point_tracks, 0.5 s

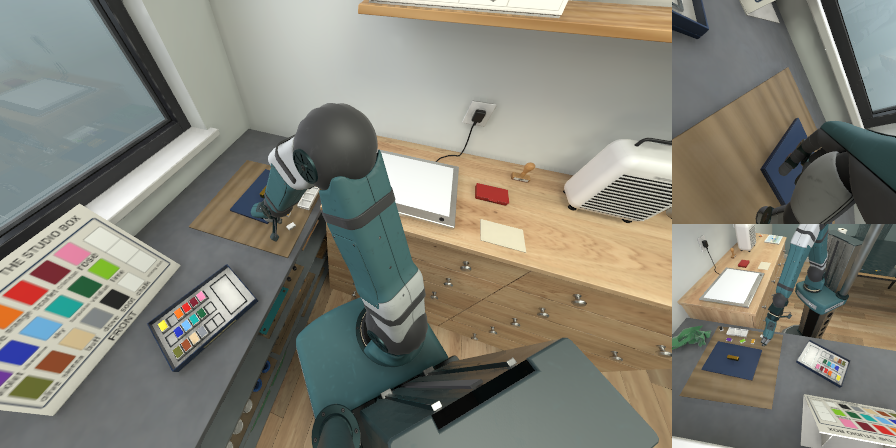R -230 -16 808, 15 26 95, -94 -26 22, 25, tips 15 19 124, 15 75 125, 6 43 74. Base. Camera 710, 0 -59 -81
0: (254.9, 207.6, 0.694)
1: (276.8, 220.1, 0.803)
2: (265.8, 216.9, 0.813)
3: (0.015, 0.019, 0.124)
4: (0.015, 0.075, 0.125)
5: (0.006, 0.043, 0.074)
base: (0.000, 0.000, 0.000)

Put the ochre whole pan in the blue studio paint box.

0: (269.4, 204.9, 0.739)
1: (288.9, 208.0, 0.854)
2: (277.8, 205.7, 0.860)
4: (0.015, 0.076, 0.125)
